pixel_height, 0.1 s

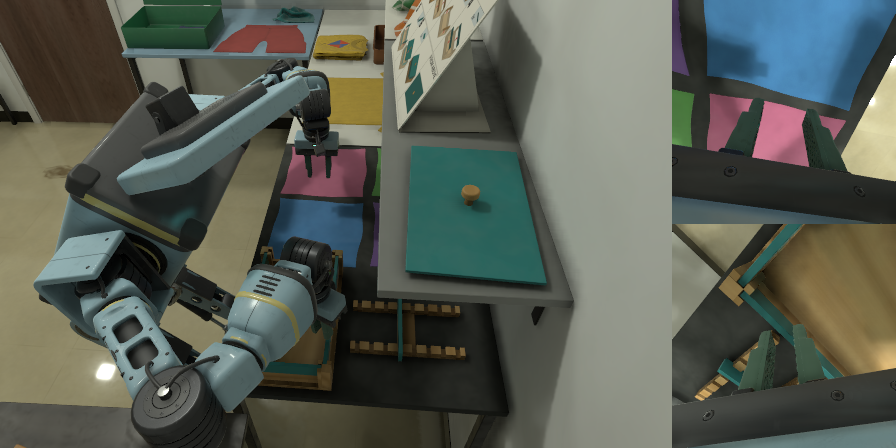R -49 798 517, 8 100 -3, -81 8 57, 20. L -66 779 1007, 0 100 0, -100 0 10, 40. Base. Camera 910, -2 70 72, 100 3 0

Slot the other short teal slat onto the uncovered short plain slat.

R328325108499486498500 L318171131
